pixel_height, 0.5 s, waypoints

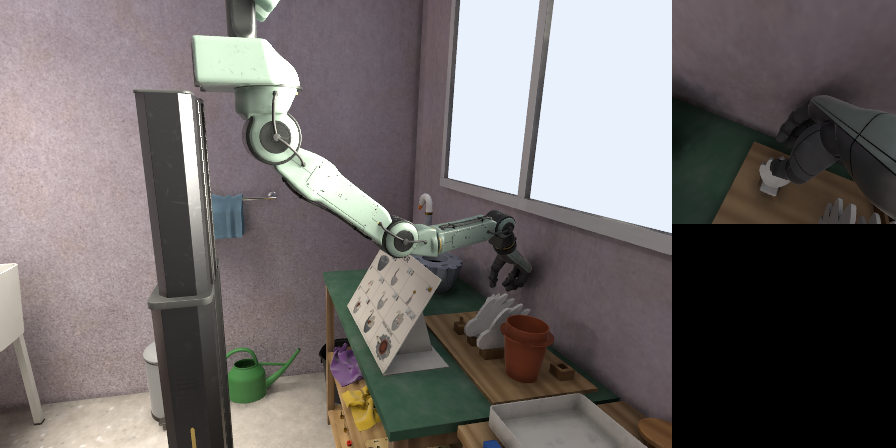R 551 492 1174, -20 94 28, 98 16 14, 31, tips 19 31 149, 30 81 150, 8 82 150, -13 49 80. Base. Camera 637, 0 24 97, 100 0 0

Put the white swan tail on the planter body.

R502288129503497510501t500500500i500500500m500500500r500500499 B500500500
